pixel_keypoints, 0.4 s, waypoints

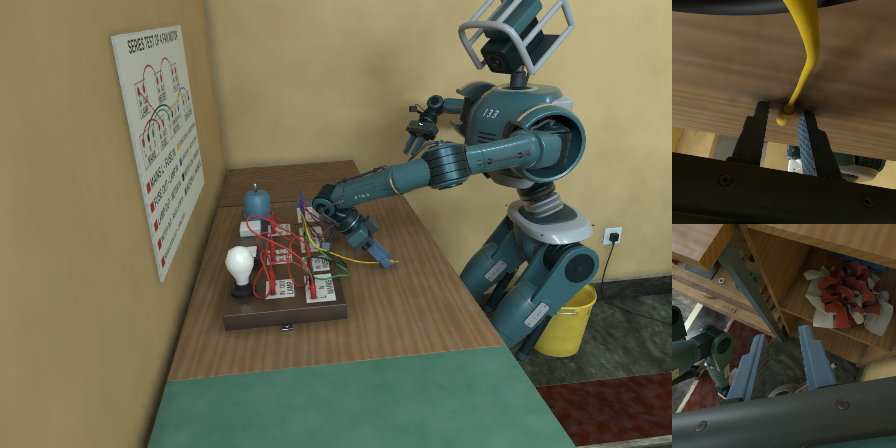R 278 -271 1958, -49 86 -15, -67 -26 69, 28. L 122 87 1290, 68 68 28, 0 -39 92, 28. Base. Camera 595, -5 -92 -38

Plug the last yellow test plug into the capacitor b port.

R588351500 L516503500547548490549555510
